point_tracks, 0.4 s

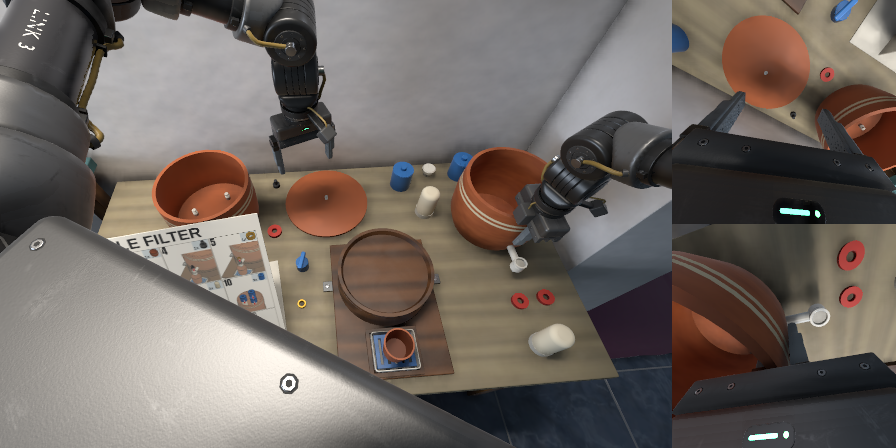R 406 27 724, 0 52 85, 7 85 -52, 13. L -67 -142 715, 0 54 84, -91 35 -23, 102. Base. Head 26 57. Camera 716, 0 -54 -84
0: (546.8, 204.7, 0.621)
1: (514.2, 228.9, 0.732)
2: (519.5, 241.8, 0.715)
10: (299.6, 114.1, 0.614)
11: (278.2, 167.4, 0.701)
12: (329.7, 150.4, 0.729)
base: (0.000, 0.000, 0.000)
head: (0.448, 1.000)

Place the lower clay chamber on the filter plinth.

0: (550.3, 202.7, 0.612)
1: (516.9, 227.7, 0.722)
2: (520.0, 235.8, 0.713)
10: (299.4, 114.1, 0.613)
11: (278.1, 167.4, 0.700)
12: (329.6, 150.4, 0.728)
